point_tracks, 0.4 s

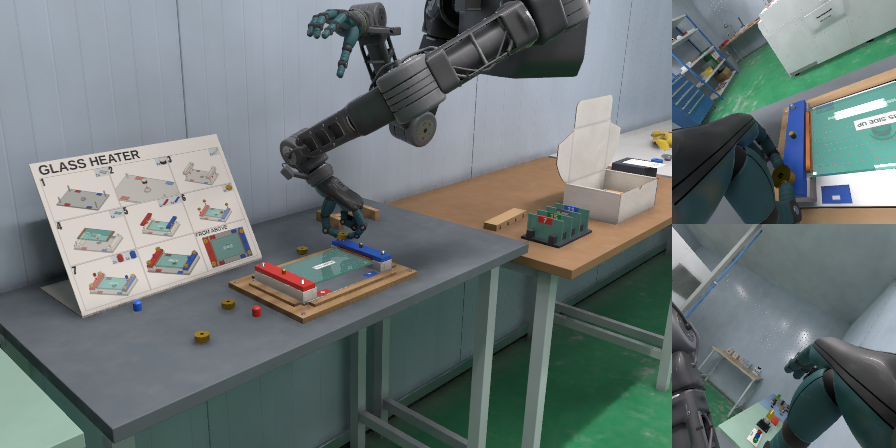R -8 -351 1376, -32 87 -38, -31 -48 -82, 96, tips 15 -12 123, 21 106 124, 4 106 125, -13 107 122. L 17 33 1482, 1 95 31, -93 -10 34, 10, tips 18 -29 107, 18 -64 108, 6 -45 62, -10 -43 56. Base. Camera 546, 0 -95 -31
0: (349.1, 9.0, 1.422)
1: (339.6, 71.1, 1.424)
2: (322.0, 32.3, 1.328)
3: (0.015, -0.012, 0.123)
4: (0.021, 0.106, 0.124)
5: (0.004, 0.106, 0.125)
6: (-0.013, 0.107, 0.122)
10: (342.6, 185.7, 1.445)
11: (336.4, 237.3, 1.487)
12: (349.2, 238.8, 1.477)
13: (0.018, -0.029, 0.107)
14: (0.018, -0.064, 0.108)
15: (0.006, -0.045, 0.062)
16: (-0.010, -0.043, 0.056)
base: (0.000, 0.000, 0.000)

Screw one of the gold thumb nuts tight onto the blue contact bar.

0: (349.1, 8.9, 1.422)
1: (339.6, 71.0, 1.423)
2: (322.0, 32.3, 1.328)
10: (342.8, 185.6, 1.445)
11: (335.1, 237.7, 1.484)
12: (350.1, 238.3, 1.480)
13: (0.018, -0.026, 0.107)
14: (0.018, -0.067, 0.108)
16: (-0.010, -0.044, 0.055)
